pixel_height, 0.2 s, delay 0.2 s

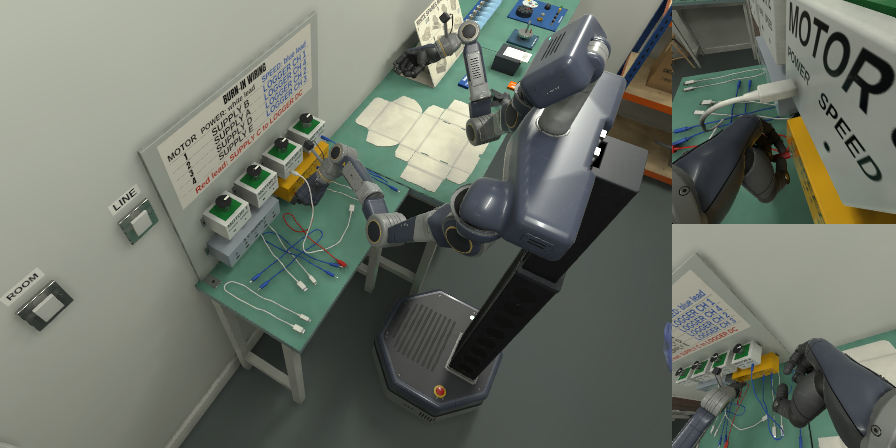R 229 843 1195, -54 48 -69, -67 25 70, 6, tips 17 32 106, 18 63 108, 6 43 74, -10 40 66, -21 39 60. L -102 1138 940, -38 83 40, 50 -17 85, 0, tips 12 -38 105, 18 -56 109, 6 -45 63, -10 -43 56, -22 -42 51. Base. Camera 1216, 2 81 59, 100 -2 0

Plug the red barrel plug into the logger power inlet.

R400076372500500500501t500500500i500500501m500500500r500500500l500500500 L294192085501501501500t509477484i506524481m500500500r500501500l501501500 B500500500
